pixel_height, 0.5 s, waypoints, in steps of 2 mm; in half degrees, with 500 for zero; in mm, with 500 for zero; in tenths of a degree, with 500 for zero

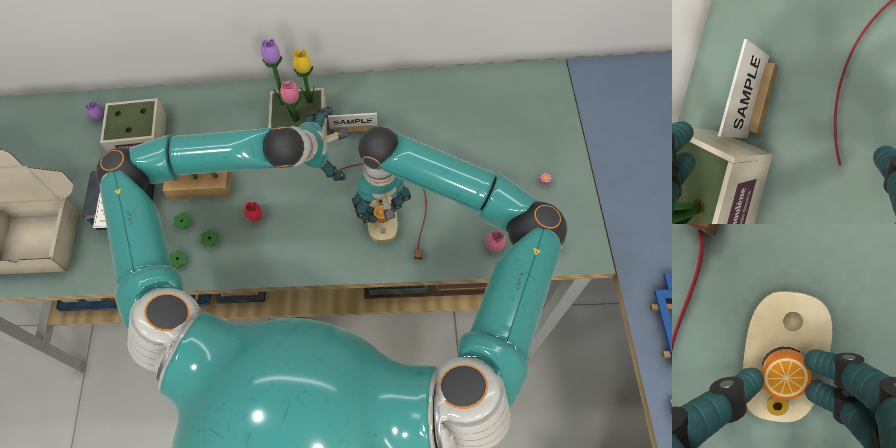R -3 1120 597, 0 100 1, -97 0 -25, 27, tips 0 -22 145, 12 22 147, -12 22 147. L -103 1071 735, 29 79 54, 21 50 -84, 122, tips 0 71 147, 12 -69 147, -12 -69 148. Base. Camera 1908, -8 89 45, 100 9 0

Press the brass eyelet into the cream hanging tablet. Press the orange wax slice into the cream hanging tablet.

R381211389500500500485t500505498i500496499m500496499 L331143418500500500493t500495499i500505500m500504499 B500500500
